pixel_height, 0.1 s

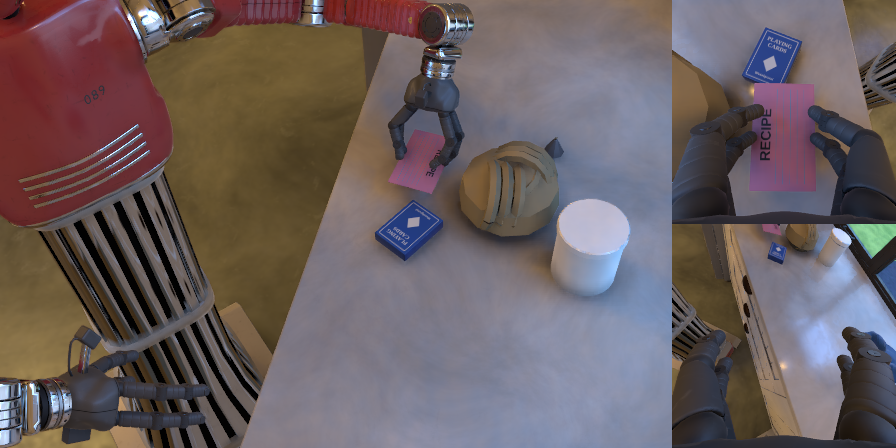R -317 980 505, 59 67 45, 77 -32 -54, 126, tips 18 -74 147, 18 74 147, -18 74 147, -18 -74 147. L 55 1138 1027, -21 85 -48, -91 0 41, 48, tips 18 34 146, 18 -30 145, -18 -41 147, -18 41 147. Camera 1212, -7 79 61, 100 9 0

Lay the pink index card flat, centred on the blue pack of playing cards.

R160385232 L410174076500518500499i500500500m500511499r500489499
